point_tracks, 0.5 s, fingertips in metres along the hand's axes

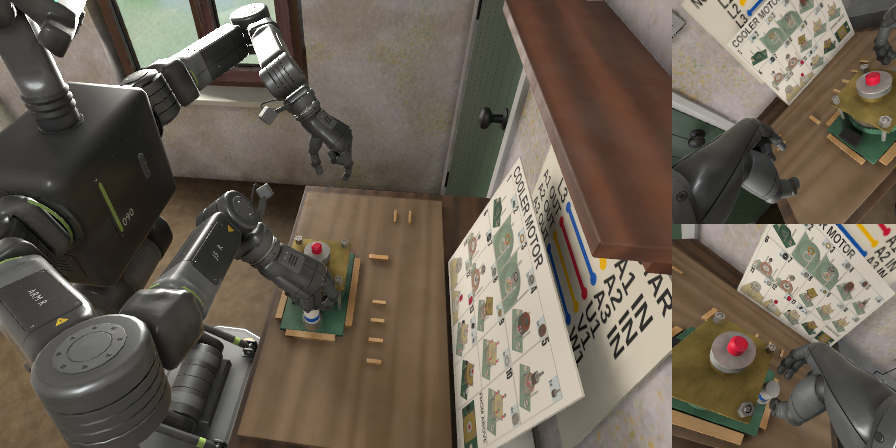R -48 134 780, 6 70 71, 97 12 -20, 36, tips 15 21 124, 24 72 126, 6 72 125, -10 40 66, -21 39 60. L -8 -112 939, 3 71 70, -92 -26 30, 28, tips 14 -17 124, 15 -77 125, 6 -43 74, -10 -40 66, -22 -39 60. Base. Camera 744, -3 -71 -70
0: (300.8, 253.9, 0.695)
1: (293.6, 294.8, 0.785)
2: (323.2, 299.7, 0.774)
3 thumb: (0.015, 0.021, 0.124)
4 index: (0.024, 0.072, 0.126)
5 middle: (0.006, 0.072, 0.125)
6 ring: (-0.010, 0.040, 0.066)
7 little: (-0.021, 0.039, 0.060)
10: (329.1, 123.3, 0.854)
11: (321.1, 169.0, 0.946)
12: (341.4, 173.9, 0.931)
13 thumb: (0.014, -0.017, 0.124)
14 index: (0.015, -0.077, 0.125)
15 middle: (0.006, -0.043, 0.074)
16 ring: (-0.010, -0.040, 0.066)
17 little: (-0.022, -0.039, 0.060)
base: (0.000, 0.000, 0.000)

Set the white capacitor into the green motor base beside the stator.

0: (283.4, 254.7, 0.620)
1: (267.1, 298.3, 0.713)
2: (319.9, 307.5, 0.695)
3 thumb: (0.015, 0.004, 0.124)
4 index: (0.024, 0.090, 0.126)
5 middle: (0.006, 0.090, 0.125)
7 little: (-0.021, 0.039, 0.059)
10: (329.0, 123.2, 0.854)
11: (321.1, 168.9, 0.946)
12: (341.4, 173.9, 0.931)
13 thumb: (0.015, -0.017, 0.124)
15 middle: (0.006, -0.044, 0.073)
16 ring: (-0.010, -0.041, 0.066)
